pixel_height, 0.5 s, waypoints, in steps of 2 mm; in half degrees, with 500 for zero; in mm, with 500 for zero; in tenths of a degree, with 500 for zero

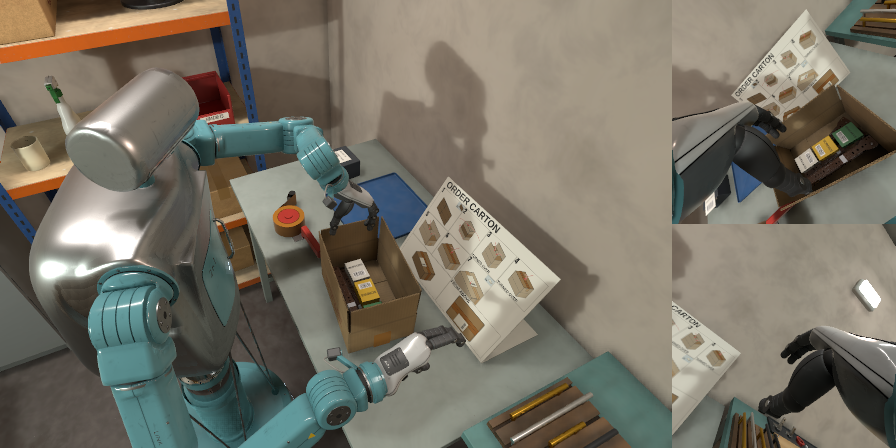R 174 702 385, 73 61 32, 57 -80 21, 70, tips 15 4 125, 21 89 125, 4 90 125. L 24 706 716, -16 98 -7, -91 -18 -37, 80, tips 16 1 125, 21 -95 125, 4 -95 125. Base. Camera 1795, -1 70 72, 100 2 0

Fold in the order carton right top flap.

R434338530476472525467t500516500i500480500m500481500 L359217541476551501516t500525491i500478492m500476492 B500500500
